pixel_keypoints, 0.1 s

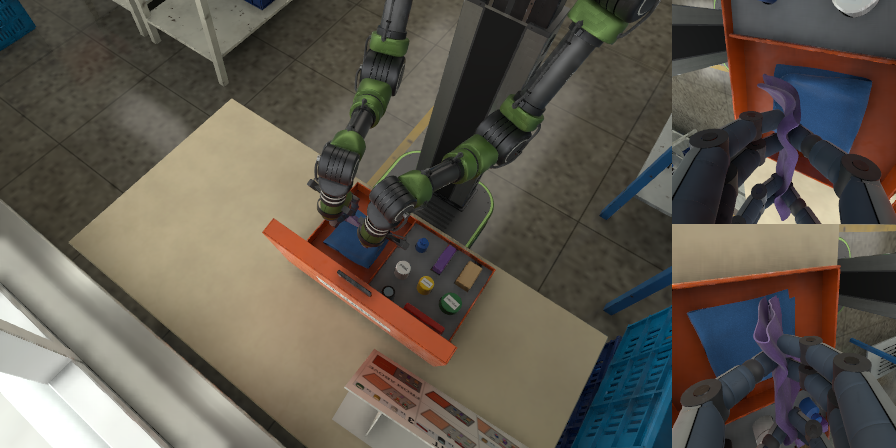R 31 -33 1190, 29 15 95, 55 -83 -4, 0, tips 0 -11 145, 12 3 146, -12 2 147. L 100 14 1165, 11 2 99, -56 83 4, 0, tips 0 9 146, 12 -8 146, -12 -5 148. Base. Camera 1964, 1 -46 -89

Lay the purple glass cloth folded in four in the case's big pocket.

R493476505505495505510482505t500521489i500486492m500482490 L534516505533521505538511505t500475487i500516493m500520489 B500500500
